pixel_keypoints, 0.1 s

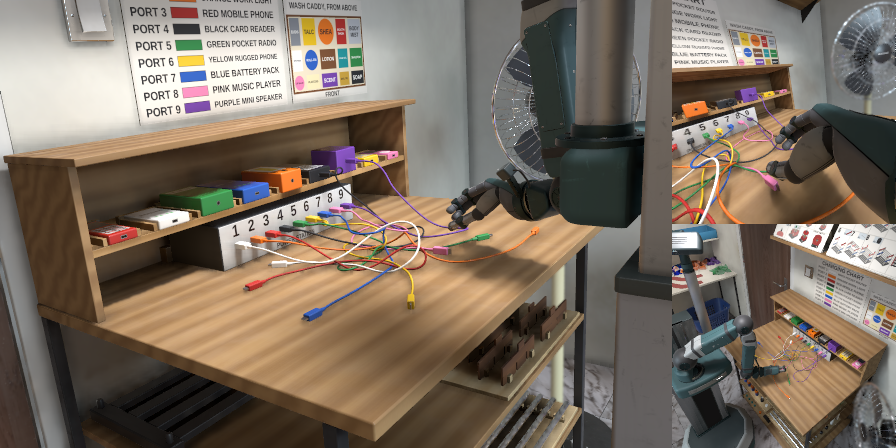R 211 -11 1054, -73 49 47, 20 -50 84, 28, tips 15 25 124, 23 69 125, 7 68 125. Base. Camera 1117, -8 -96 -25

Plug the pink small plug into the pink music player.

R675439501616502499617480503t500500500 B500500500
